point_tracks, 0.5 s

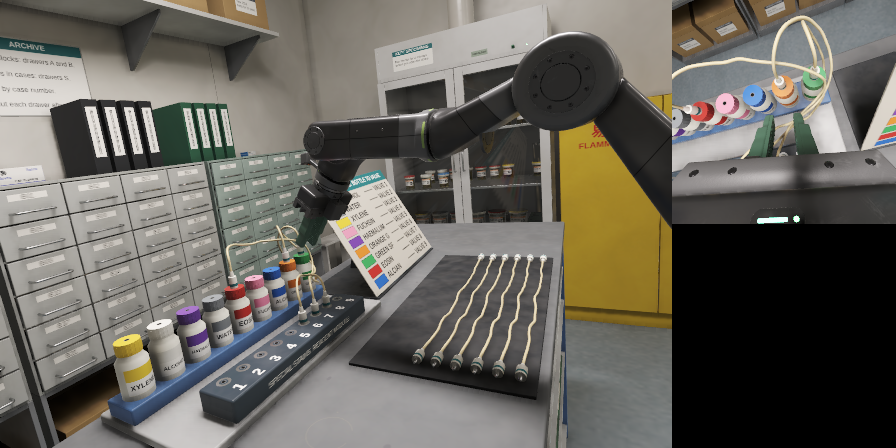R -60 32 831, -37 82 43, 66 -9 74, 23. Base. Camera 356, -13 -97 -19
0: (327.0, 189.0, 0.779)
1: (298.8, 239.7, 0.815)
2: (313.5, 237.3, 0.847)
base: (0.000, 0.000, 0.000)

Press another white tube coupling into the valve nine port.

0: (346.0, 180.6, 0.759)
1: (321.1, 237.9, 0.781)
2: (339.0, 238.8, 0.804)
